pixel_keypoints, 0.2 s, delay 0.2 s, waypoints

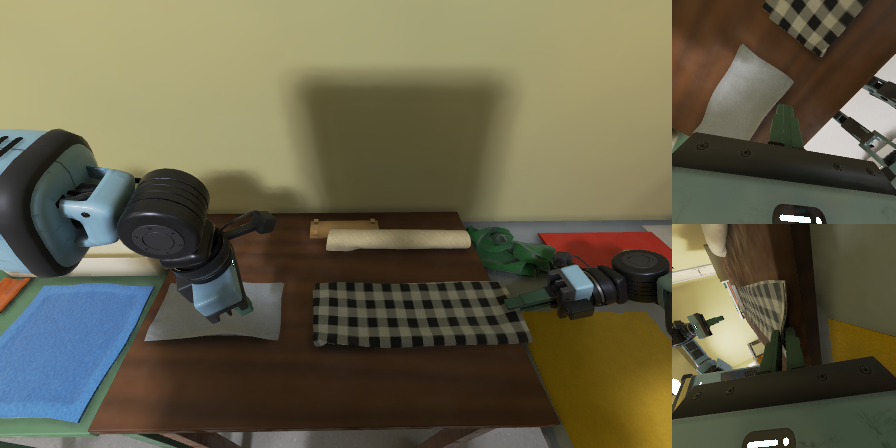R 355 164 549, -89 35 31, 46 63 62, 7. L -145 129 431, 12 67 74, 42 64 -65, 0. Base. Head 0 45. Camera 1337, 0 -71 -70

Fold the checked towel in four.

R743594495674616502675622494 L373556500 B500500499 E501498
